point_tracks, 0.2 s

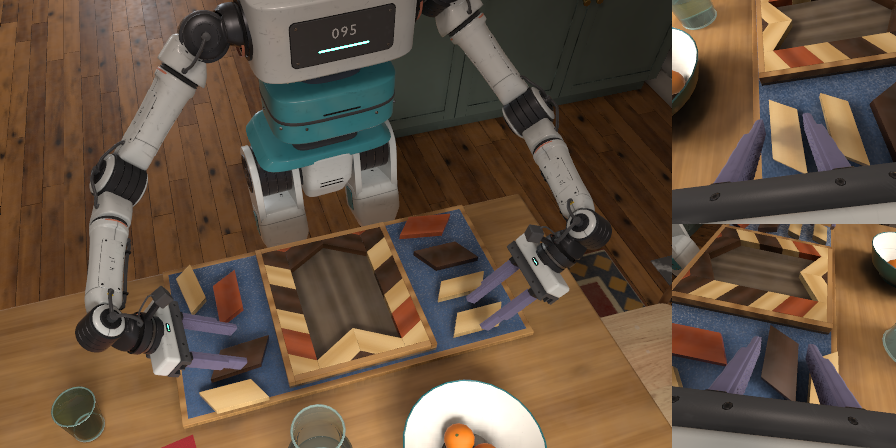R -191 227 1168, 71 24 67, 34 71 -62, 65. L 286 171 1237, -65 63 44, -28 -73 63, 54. Base. Camera 1105, -1 -65 -76
0: (176.0, 337.3, 1.088)
1: (227.0, 326.4, 1.194)
2: (238.1, 364.2, 1.142)
10: (527.6, 273.6, 1.185)
11: (472.3, 294.4, 1.261)
12: (488.3, 325.2, 1.214)
base: (0.000, 0.000, 0.000)

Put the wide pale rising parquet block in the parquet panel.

0: (176.1, 337.2, 1.088)
1: (227.1, 326.3, 1.194)
2: (238.1, 364.1, 1.142)
10: (525.5, 276.7, 1.193)
11: (470.7, 297.3, 1.268)
12: (486.5, 327.9, 1.221)
